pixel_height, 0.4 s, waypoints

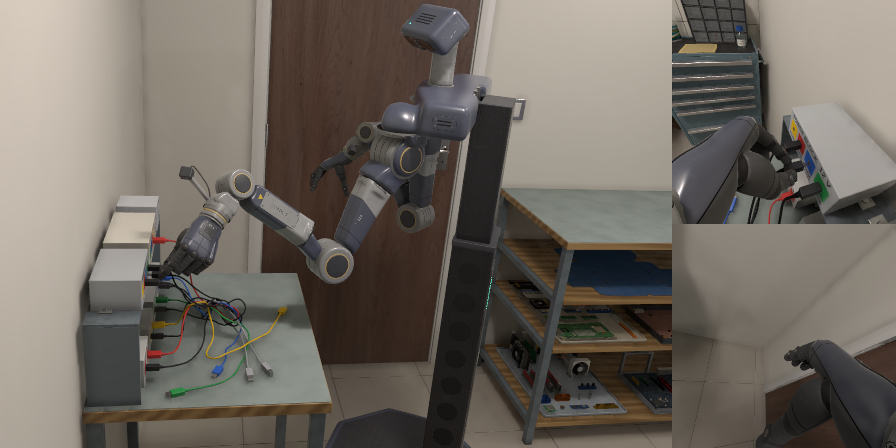R 33 700 2128, 0 100 0, -95 0 30, 96, tips 15 -12 123, 21 106 124, 4 106 125, -13 107 122, -28 104 102. L -303 614 1260, -63 76 -13, -19 0 98, 1, tips 16 -35 125, 16 -57 126, 7 -45 63, -11 -43 56, -22 -42 51. Base. Camera 834, 3 36 93, 100 -8 0

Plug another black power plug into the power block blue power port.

R329189134500500500500 L161270220500500500499t500488497i502511496m500500501r500500500l500500500
